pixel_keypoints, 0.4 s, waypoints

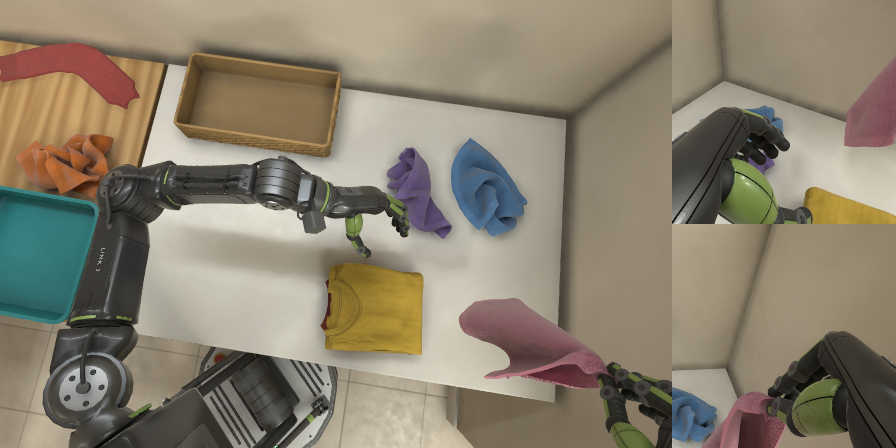R 314 176 414, 8 -34 94, 69 -66 -30, 0, tips 17 40 125, 22 54 127, 4 49 125, -13 47 122, -28 49 109. L 86 29 665, 41 70 58, -85 52 -2, 60, tips 15 -9 124, 21 -84 125, 4 -84 125, -13 -84 122, -27 -87 109. Base. Camera 897, 0 -19 -98

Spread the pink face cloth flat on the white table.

R863877501t506549467i496466482m501487493r500500500l500500500 L521448500527541500566505500t500501500i500500500m500500500r500500500 B500500500
